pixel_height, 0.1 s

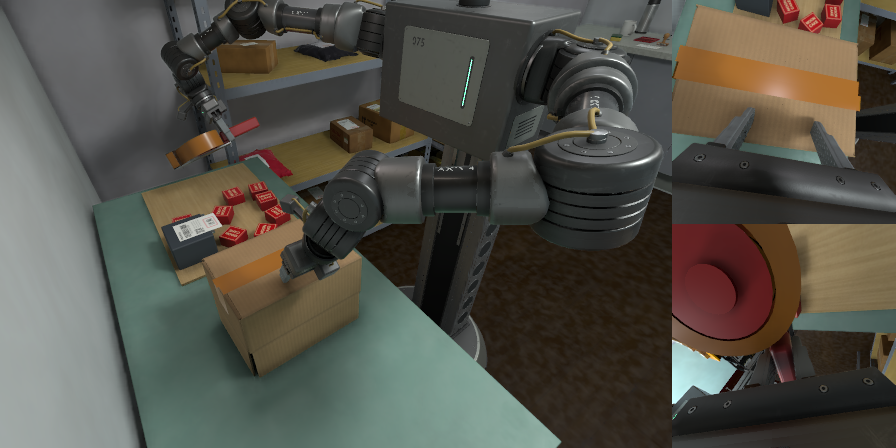R -352 496 1086, 51 81 -28, -37 50 78, 22. L -65 486 486, -29 84 46, 84 0 54, 79. Base. Camera 695, -1 62 78, 100 2 0

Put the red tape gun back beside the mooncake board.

R225146149514489522478 L306268201499501499502 B500500500
